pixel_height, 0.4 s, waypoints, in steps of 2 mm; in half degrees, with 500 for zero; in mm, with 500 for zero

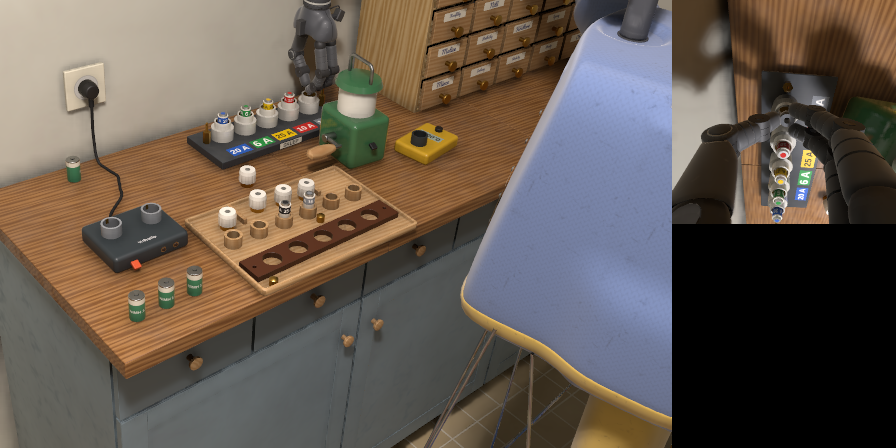R 24 865 1793, 0 100 0, 68 0 -74, 9, tips 0 -16 176, 15 15 178, -15 17 178. Camera 1817, 5 57 82, 100 -9 0

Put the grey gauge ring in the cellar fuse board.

R309082473500500500498t500501500i500498499m500499500
